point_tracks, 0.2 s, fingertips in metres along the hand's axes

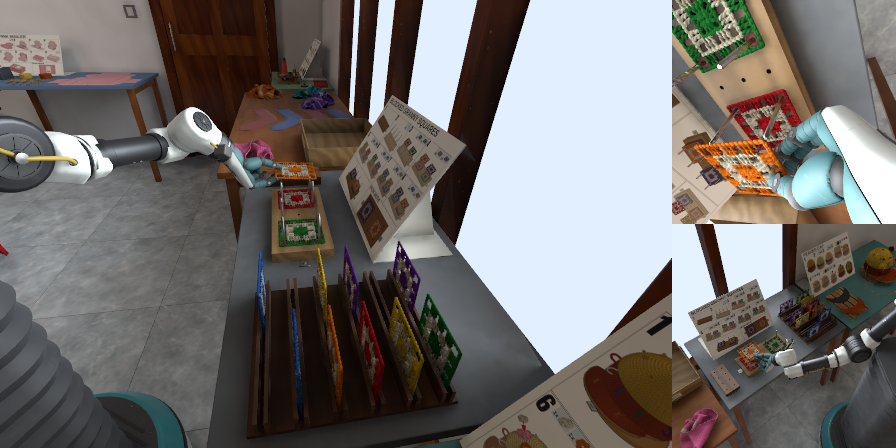R -151 -138 804, 78 -20 59, -13 87 47, 1, tips 15 38 124, 23 55 125, 6 54 125, -10 43 56, -22 42 51. Base. Camera 445, 3 -83 -56
0: (230.8, 174.7, 0.733)
1: (276.5, 165.5, 0.799)
2: (276.2, 173.4, 0.809)
3 thumb: (0.015, 0.038, 0.124)
4 index: (0.023, 0.055, 0.125)
5 middle: (0.006, 0.054, 0.125)
6 ring: (-0.010, 0.043, 0.056)
7 little: (-0.022, 0.042, 0.051)
base: (0.000, 0.000, 0.000)

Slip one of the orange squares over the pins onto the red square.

0: (232.1, 181.0, 0.743)
1: (277.1, 169.3, 0.805)
2: (277.2, 176.6, 0.815)
3 thumb: (0.016, 0.051, 0.120)
4 index: (0.023, 0.048, 0.122)
5 middle: (0.005, 0.048, 0.122)
7 little: (-0.021, 0.041, 0.051)
